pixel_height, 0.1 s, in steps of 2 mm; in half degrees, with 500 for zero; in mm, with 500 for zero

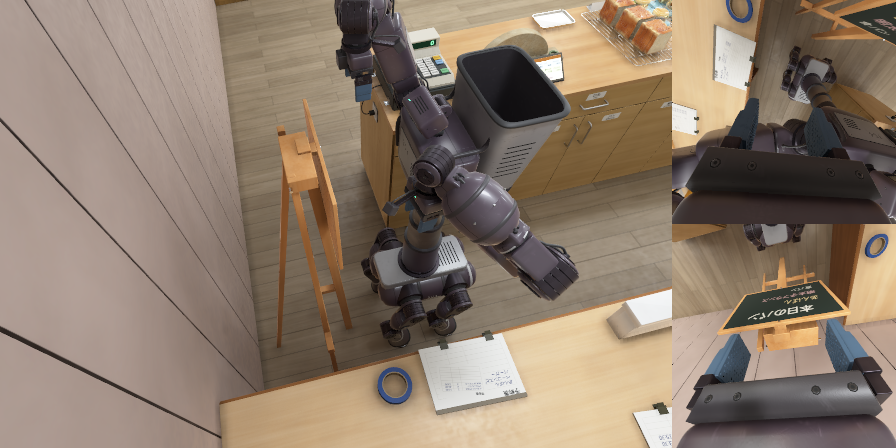R 12 675 887, 0 100 0, 23 0 -97, 94. L 149 842 589, -8 100 -3, -36 0 93, 58. Camera 2378, -5 82 56, 100 6 0

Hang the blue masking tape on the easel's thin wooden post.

R357082852 L419221763500499501500
